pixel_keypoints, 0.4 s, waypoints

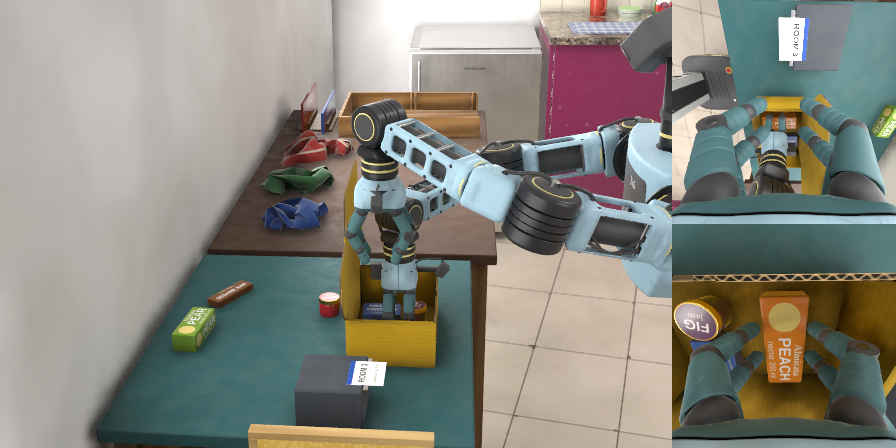R 120 186 1815, 3 93 37, -12 37 -92, 48, tips 19 -32 131, 19 32 131, -19 32 131, -19 -32 131. L 74 46 1601, 3 93 36, -99 -2 12, 33, tips 19 24 131, 19 -25 131, -19 -25 131, -19 25 131. Base. Camera 889, -3 -93 -37

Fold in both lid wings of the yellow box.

R562487496560563498565589493t500496500i500505500m500504500r500495500 L536424518525524518549525519t500496499i500507499m500506499r500493498 B500500500
